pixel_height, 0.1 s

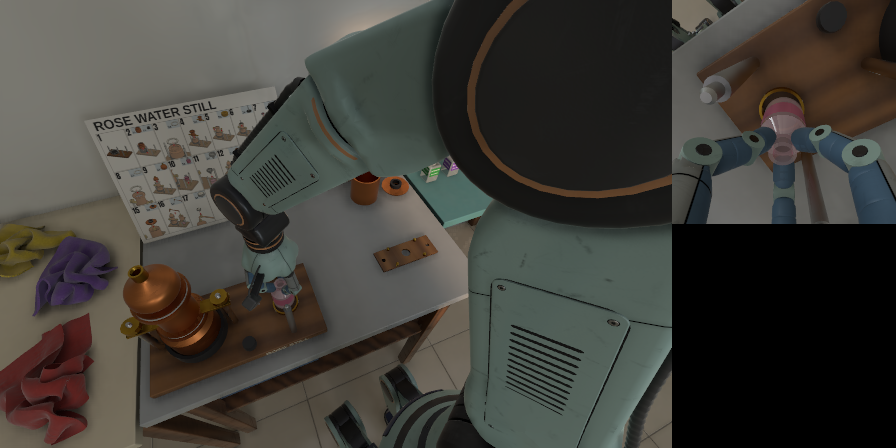R -110 526 272, 0 100 0, -78 0 62, 15, tips 0 -16 146, 13 8 146, -14 8 146. Base. Camera 627, 0 78 63, 100 0 0

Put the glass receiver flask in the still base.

R279285100502500500485t500511495i486492492m514491492
